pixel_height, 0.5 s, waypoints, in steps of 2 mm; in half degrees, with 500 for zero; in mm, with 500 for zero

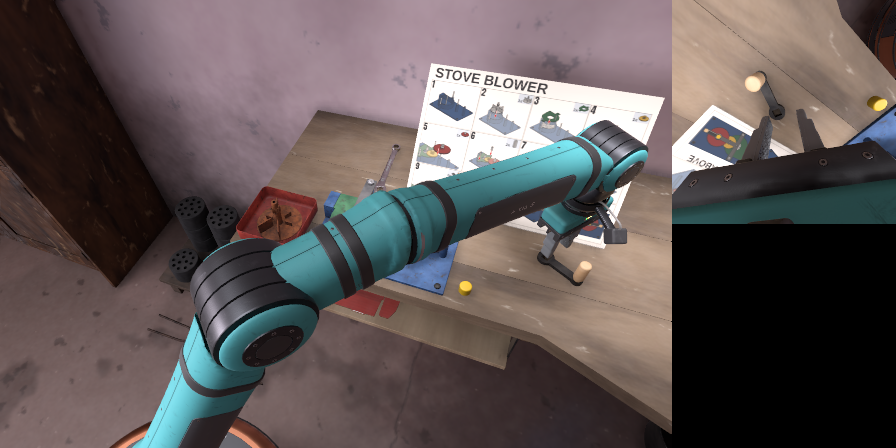R 362 704 497, -1 100 0, -88 -1 -47, 35. Camera 1583, -6 77 63, 100 7 0

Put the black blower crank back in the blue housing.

R566249431500480499500
